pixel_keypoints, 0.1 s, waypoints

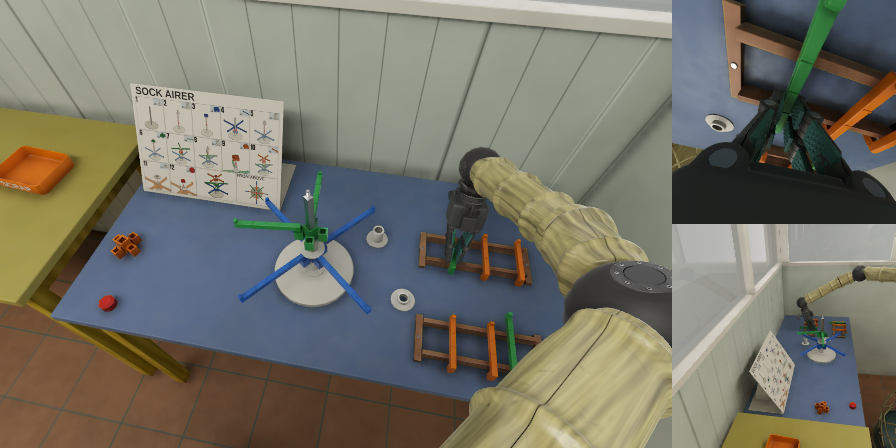R 296 71 898, -7 84 54, 98 15 -10, 11. Camera 1552, 1 -59 -80

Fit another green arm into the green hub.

R631474488614535487621537488
